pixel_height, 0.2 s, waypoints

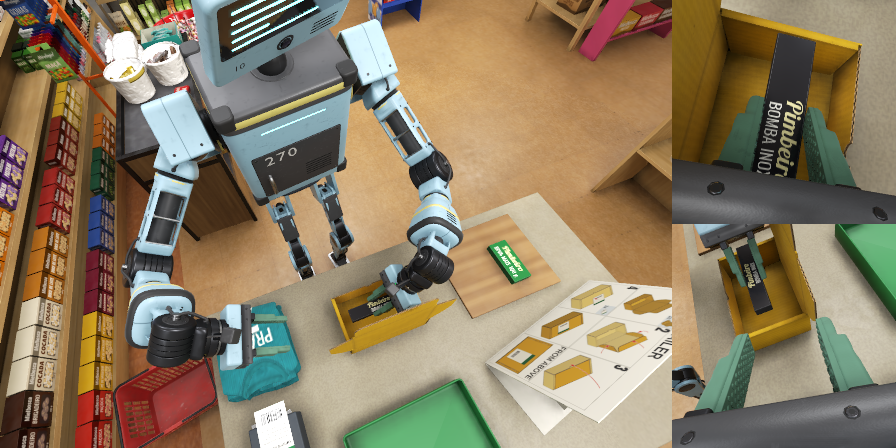R -165 673 133, 78 61 15, 18 1 -98, 50. L 42 841 238, -62 75 -22, -34 -1 94, 32. Base. Camera 951, -7 86 51, 100 8 0

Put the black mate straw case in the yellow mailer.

R281333278 L376309072500500500490
